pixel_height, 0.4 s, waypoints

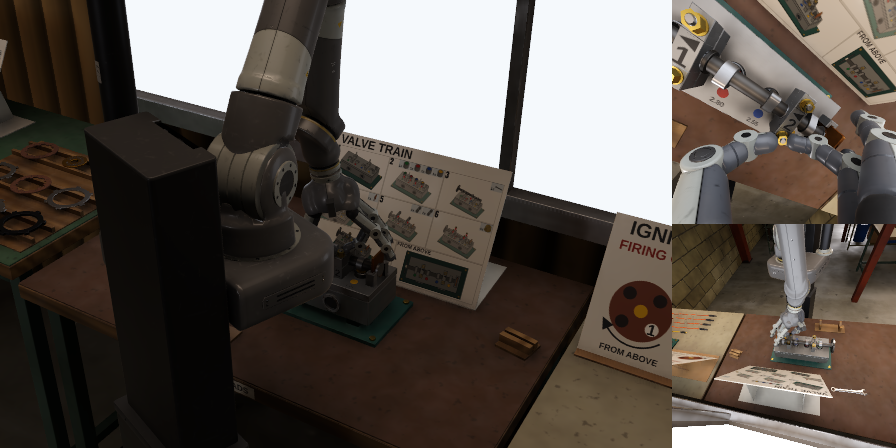R 12 921 1458, 17 99 1, 98 -17 4, 10, tips 0 -20 158, 30 95 176, 0 14 160, -30 95 176. Base. Camera 1078, 0 51 86, 100 0 0

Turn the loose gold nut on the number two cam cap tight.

R340251157500416500505t500500500i500521488m500505500r500518491
